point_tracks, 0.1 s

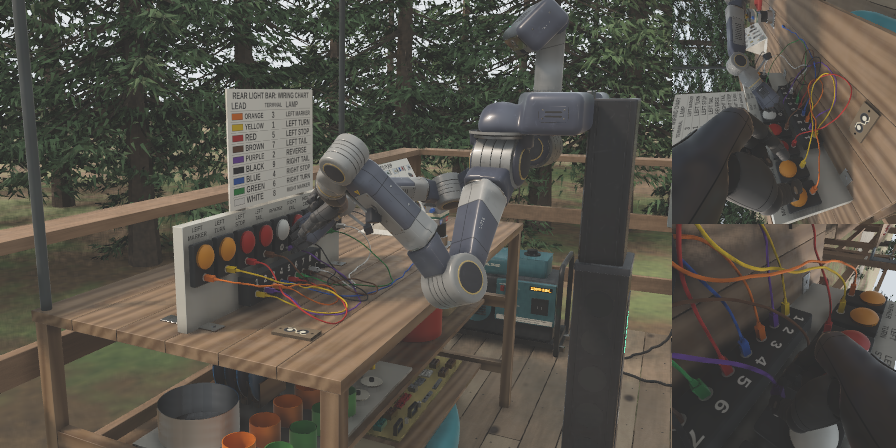R -110 65 1783, -63 48 61, -44 42 -79, 0, tips 16 36 124, 16 58 124, 7 45 63, -10 43 56, -22 42 51. L -54 11 1286, -63 63 46, -46 18 -87, 13, tips 15 -27 124, 15 -67 126, 6 -44 74, -10 -41 66, -21 -39 59. Base. Camera 556, 0 -98 -20
0: (322.0, 225.8, 1.710)
1: (296.9, 244.9, 1.791)
2: (293.4, 248.2, 1.775)
3: (0.016, 0.036, 0.124)
4: (0.016, 0.058, 0.124)
5: (0.007, 0.045, 0.063)
6: (-0.010, 0.043, 0.056)
7: (-0.022, 0.042, 0.051)
10: (346.3, 189.5, 1.231)
11: (303.9, 230.1, 1.272)
12: (312.2, 227.0, 1.301)
13: (0.015, -0.027, 0.124)
14: (0.015, -0.067, 0.126)
15: (0.006, -0.044, 0.074)
16: (-0.010, -0.041, 0.066)
17: (-0.021, -0.039, 0.059)
base: (0.000, 0.000, 0.000)

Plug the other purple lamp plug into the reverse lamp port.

0: (321.5, 226.0, 1.712)
1: (296.4, 245.1, 1.792)
2: (292.9, 248.4, 1.777)
3: (0.019, 0.061, 0.113)
4: (0.021, 0.035, 0.113)
7: (-0.021, 0.042, 0.051)
10: (346.2, 189.6, 1.231)
11: (303.8, 230.1, 1.272)
12: (312.1, 227.1, 1.301)
16: (-0.010, -0.041, 0.065)
17: (-0.021, -0.038, 0.059)
